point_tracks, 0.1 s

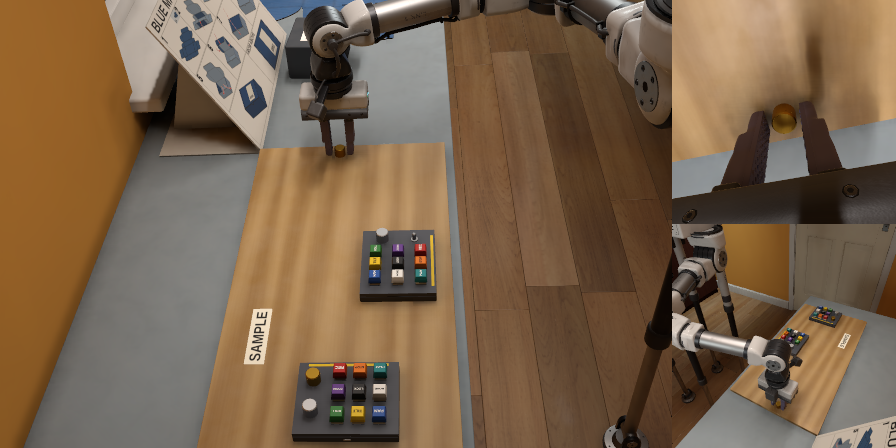R 6 -135 1421, 9 74 67, -99 2 11, 26. Base. Camera 885, -9 -74 -67
0: (332.2, 87.5, 1.340)
1: (351.8, 145.3, 1.418)
2: (325.6, 146.1, 1.424)
base: (0.000, 0.000, 0.000)

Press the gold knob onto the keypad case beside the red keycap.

0: (332.1, 87.4, 1.340)
1: (344.3, 145.5, 1.420)
2: (332.9, 145.8, 1.422)
